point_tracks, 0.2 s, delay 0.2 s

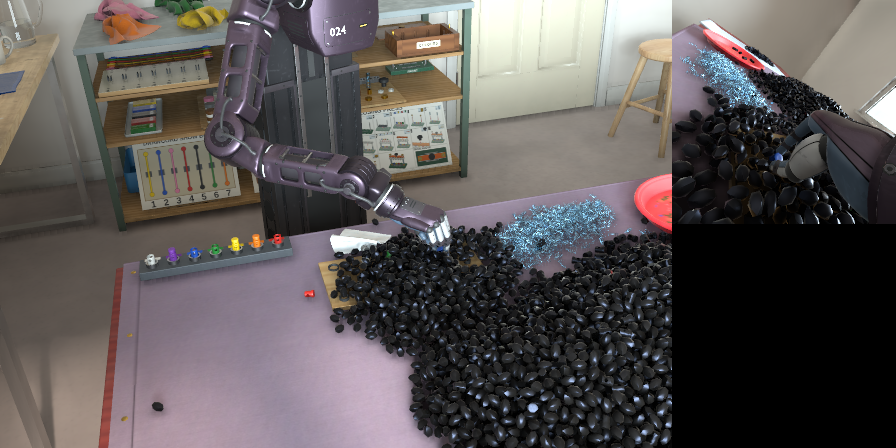R 191 41 1325, 39 80 45, 84 -10 -54, 3, tips 12 28 105, 13 50 106, 5 37 60, -8 34 53, -18 33 48. Base. Camera 733, -7 -87 -49
0: (416.6, 191.7, 1.271)
1: (433.0, 245.9, 1.331)
2: (444.4, 244.8, 1.318)
3: (0.012, 0.028, 0.105)
4: (0.013, 0.050, 0.106)
5: (0.005, 0.037, 0.060)
6: (-0.008, 0.034, 0.053)
7: (-0.018, 0.033, 0.048)
base: (0.000, 0.000, 0.000)

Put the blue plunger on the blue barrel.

0: (414.8, 183.6, 1.262)
1: (432.1, 238.6, 1.321)
2: (442.1, 237.5, 1.311)
3: (0.012, 0.032, 0.104)
4: (0.014, 0.045, 0.104)
6: (-0.009, 0.034, 0.053)
